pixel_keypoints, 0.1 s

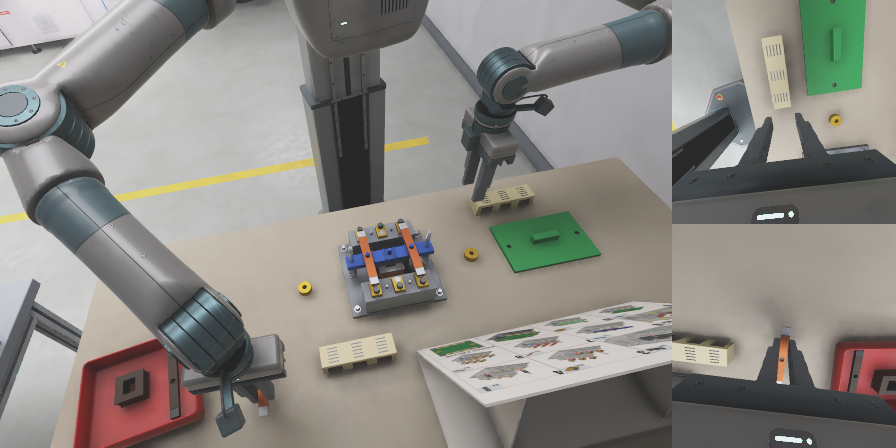R -124 280 607, 9 63 77, -98 18 -3, 15. L 300 -80 796, 9 62 78, 17 76 -63, 42. Base. Camera 676, -9 -63 -78

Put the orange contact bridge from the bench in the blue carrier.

R424667474451706479434711479 L648379500 B500500500
